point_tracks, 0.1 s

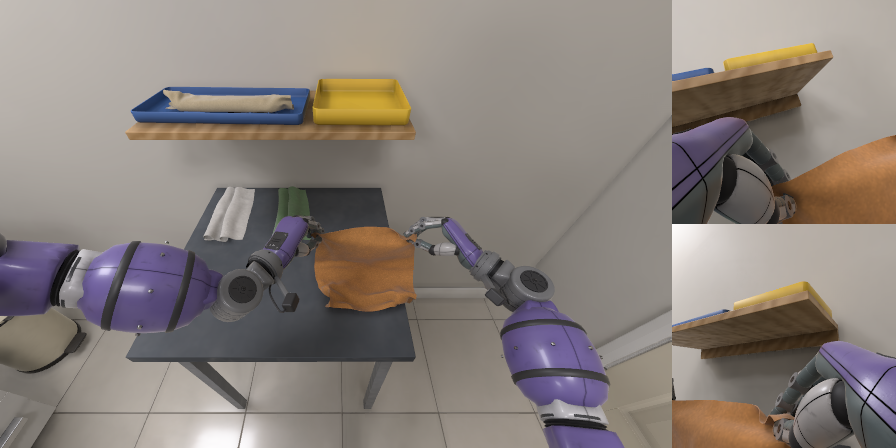R 168 32 577, -80 8 59, -6 -100 5, 0, tips 14 46 122, 22 56 125, 4 54 124, -13 51 122. L -39 32 576, 47 11 88, -13 99 -5, 0, tips 15 -45 122, 20 -56 125, 4 -54 124, -12 -51 122. Base. Head 0 45. Camera 560, 0 -71 -70
0: (470.2, 234.3, 0.505)
1: (410.7, 241.9, 0.576)
2: (410.0, 232.9, 0.577)
3: (0.014, 0.046, 0.122)
4: (0.022, 0.056, 0.125)
5: (0.004, 0.054, 0.124)
6: (-0.013, 0.051, 0.122)
10: (282.4, 233.6, 0.471)
11: (316.7, 242.0, 0.575)
12: (317.9, 233.1, 0.576)
13: (0.015, -0.045, 0.122)
14: (0.020, -0.056, 0.125)
15: (0.004, -0.054, 0.124)
16: (-0.012, -0.051, 0.122)
base: (0.000, 0.000, 0.000)
head: (-0.001, 0.780)

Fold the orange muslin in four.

0: (473.1, 224.8, 0.495)
1: (412.2, 234.1, 0.565)
2: (411.4, 224.8, 0.567)
3: (0.017, 0.060, 0.115)
4: (0.020, 0.044, 0.120)
5: (0.005, 0.051, 0.123)
10: (279.3, 222.8, 0.463)
11: (316.8, 233.6, 0.565)
12: (318.0, 224.5, 0.566)
13: (0.018, -0.061, 0.115)
14: (0.020, -0.043, 0.120)
15: (0.004, -0.051, 0.123)
